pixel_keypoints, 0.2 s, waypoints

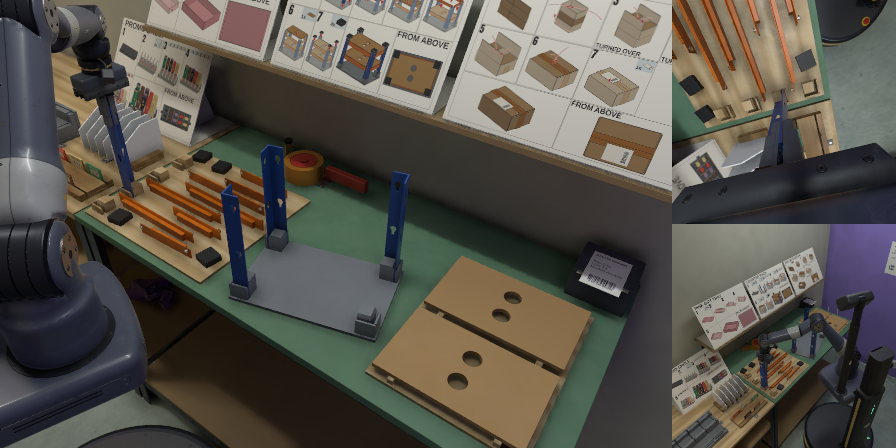R -528 -243 1257, -2 79 62, -59 49 -64, 3. Base. Camera 817, 2 -79 -62

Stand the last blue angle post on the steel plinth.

R262263494277335492271339496 B500500500
